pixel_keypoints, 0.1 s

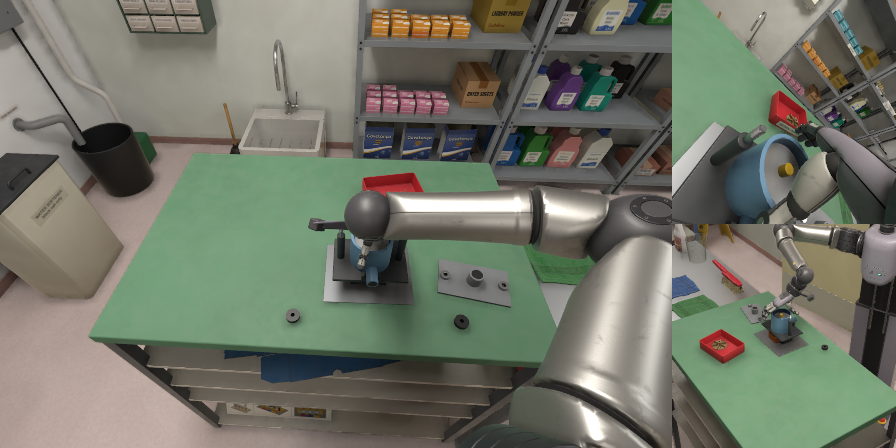R 69 34 654, 0 67 75, 34 -70 63, 81, tips 13 -31 89, 18 110 89, 3 110 91, -11 111 87. Base. Head -22 48. Camera 619, 0 -67 -74

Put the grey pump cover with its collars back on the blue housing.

R538454489t500500500i500500500m500500500r500500500 B500500500
